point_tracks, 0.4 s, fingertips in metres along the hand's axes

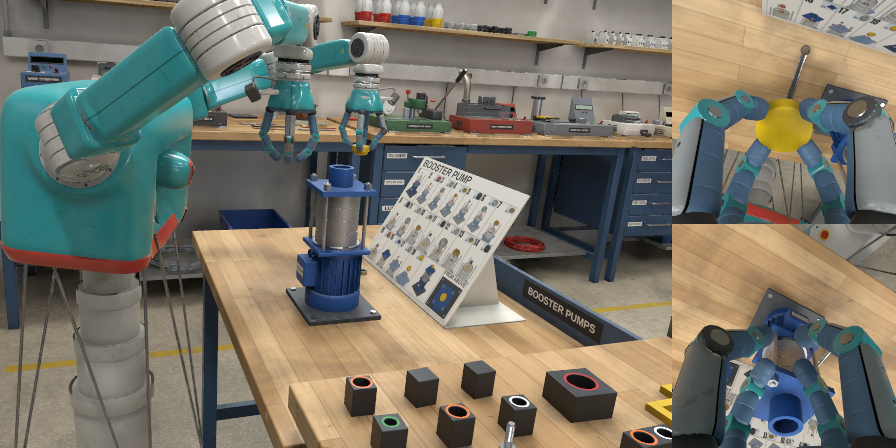R -82 -120 1040, -7 96 28, -5 -28 96, 26, tips 0 -19 123, 20 0 123, 0 20 123, -19 0 123. L 58 -183 1388, -7 96 27, 98 11 -14, 34, tips 0 23 122, 23 0 122, 0 -24 122, -24 0 122. Base. Camera 498, 7 -96 -27
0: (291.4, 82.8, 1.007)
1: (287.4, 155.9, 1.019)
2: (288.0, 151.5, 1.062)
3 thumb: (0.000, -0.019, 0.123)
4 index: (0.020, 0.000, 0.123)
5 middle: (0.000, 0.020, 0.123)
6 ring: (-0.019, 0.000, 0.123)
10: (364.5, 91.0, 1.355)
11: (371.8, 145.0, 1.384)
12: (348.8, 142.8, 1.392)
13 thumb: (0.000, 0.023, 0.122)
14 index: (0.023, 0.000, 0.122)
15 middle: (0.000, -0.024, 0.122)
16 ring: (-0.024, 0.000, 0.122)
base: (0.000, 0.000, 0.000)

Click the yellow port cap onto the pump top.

0: (291.1, 82.4, 1.007)
1: (287.3, 155.5, 1.018)
2: (287.8, 151.1, 1.062)
4 index: (0.019, 0.000, 0.122)
5 middle: (0.000, 0.019, 0.123)
6 ring: (-0.019, 0.000, 0.122)
10: (359.6, 77.7, 1.260)
11: (364.1, 135.5, 1.293)
12: (346.2, 134.3, 1.291)
13 thumb: (0.000, 0.002, 0.110)
14 index: (-0.008, 0.000, 0.103)
15 middle: (0.000, 0.008, 0.103)
16 ring: (0.007, 0.000, 0.103)
